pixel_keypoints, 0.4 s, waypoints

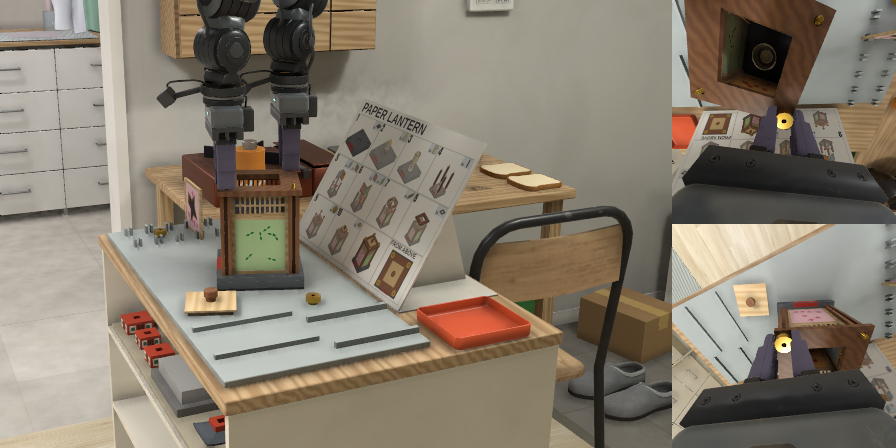R -178 -73 1527, -1 95 31, -24 -30 92, 22. L -81 -109 1644, -2 95 31, -24 -31 92, 22. Base. Camera 1362, 2 -95 -31

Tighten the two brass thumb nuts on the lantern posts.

R387321500386433507392429493 L453303500455403494450407507 B500500500
